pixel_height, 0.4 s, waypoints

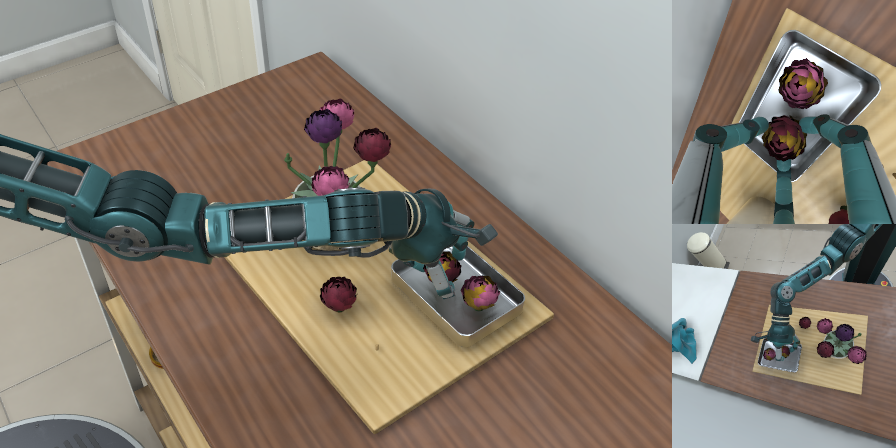R 117 854 787, 31 92 22, -75 38 -54, 42, tips 0 -30 152, 25 15 152, -25 15 152. Base. Camera 915, -3 70 72, 100 4 0

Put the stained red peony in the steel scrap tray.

R441272050500500500485t500518493i478486489m522486489 B500500500
